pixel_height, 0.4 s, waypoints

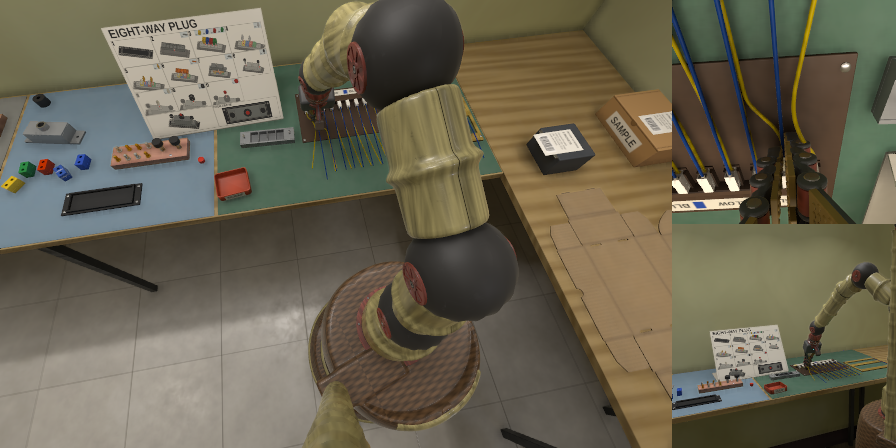R -61 704 709, -7 88 46, -99 0 -15, 1. Base. Camera 736, 0 91 42, 100 0 0

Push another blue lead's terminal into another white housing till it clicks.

R315112033500500500499 B500500500
